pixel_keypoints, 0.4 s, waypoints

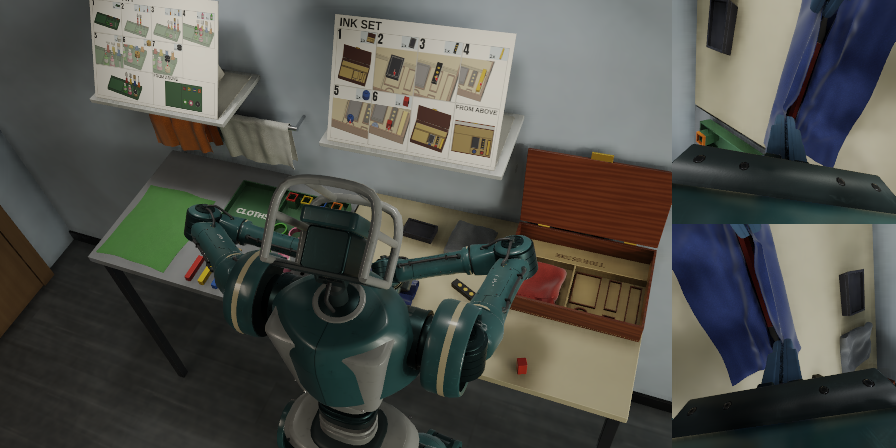R 168 155 1773, 25 18 95, 33 -94 9, 2. L 45 122 1821, 40 22 89, -23 96 -13, 2. Base. Camera 1512, -15 -65 -75

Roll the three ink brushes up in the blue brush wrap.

R552596504560601505561594504 L496572504514581505515573504 B500500500
